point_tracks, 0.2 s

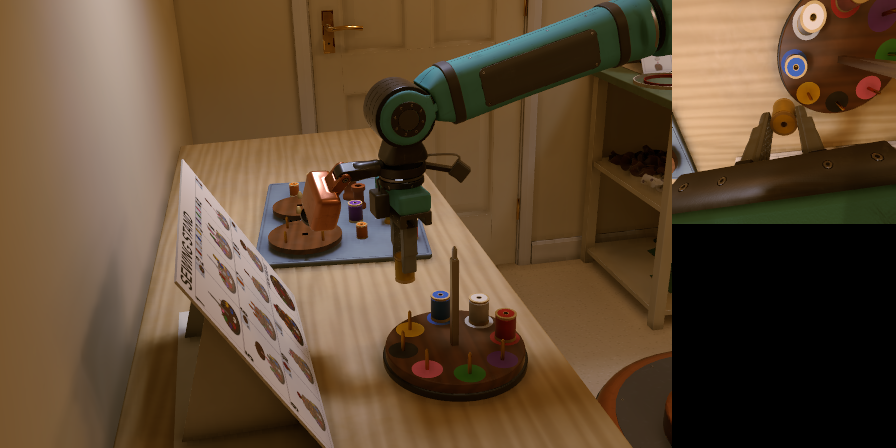R 102 52 1100, 7 92 39, 26 36 -90, 29. Camera 601, -6 -92 -39
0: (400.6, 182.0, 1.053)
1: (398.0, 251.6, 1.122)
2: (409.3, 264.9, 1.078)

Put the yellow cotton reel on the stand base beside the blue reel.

0: (404.3, 201.1, 1.023)
1: (402.0, 272.5, 1.089)
2: (412.2, 285.1, 1.050)
